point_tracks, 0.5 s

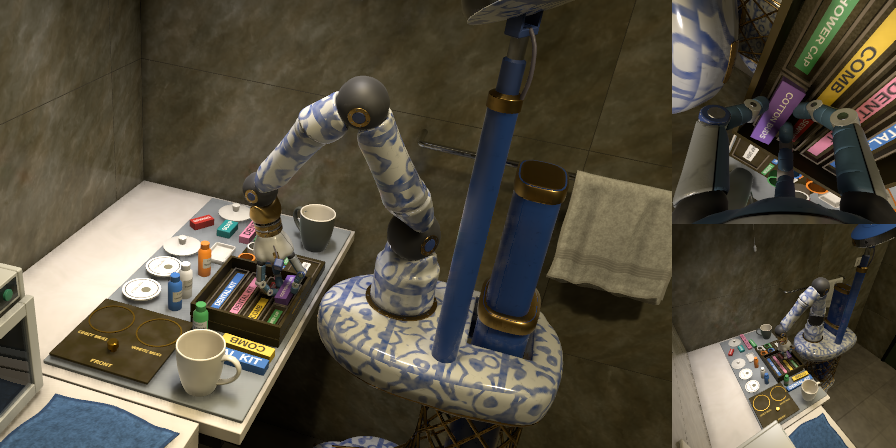R -122 144 1609, 14 87 48, -95 -2 32, 27, tips 0 -27 147, 14 12 144, -15 12 144. Base. Camera 1798, 11 -87 -48
0: (271.1, 241.5, 1.551)
1: (290.7, 287.3, 1.601)
2: (271.4, 286.3, 1.616)
3: (0.000, -0.027, 0.147)
4: (0.014, 0.012, 0.144)
5: (-0.015, 0.012, 0.144)
base: (0.000, 0.000, 0.000)

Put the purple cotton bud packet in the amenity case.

0: (270.9, 241.6, 1.551)
1: (295.3, 287.7, 1.597)
2: (266.4, 286.2, 1.620)
3: (0.000, -0.033, 0.147)
4: (0.029, 0.016, 0.147)
5: (-0.029, 0.016, 0.147)
